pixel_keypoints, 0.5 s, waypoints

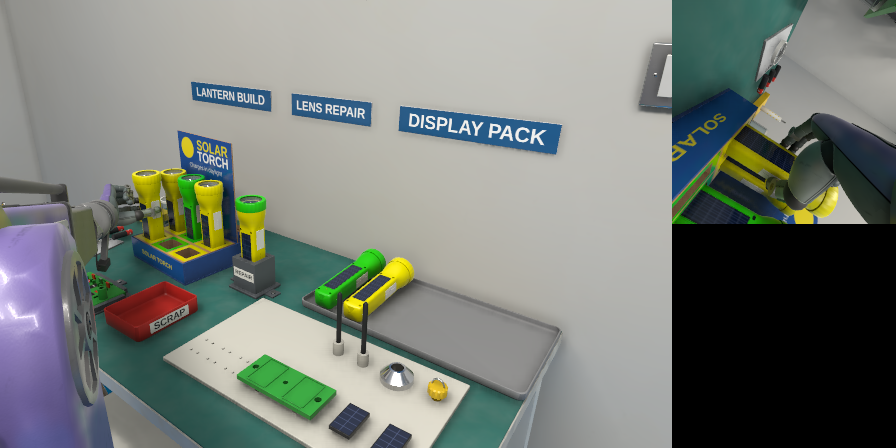R -418 -38 1063, 63 -16 76, -77 -27 58, 35, tips 15 21 122, 24 70 123, 7 71 122, -8 29 64, -17 31 57. Base. Camera 490, 2 -93 -37

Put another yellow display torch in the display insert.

R259492504318484508308477500t501508498i500496499m499496499r500500499l500500501 B500500500
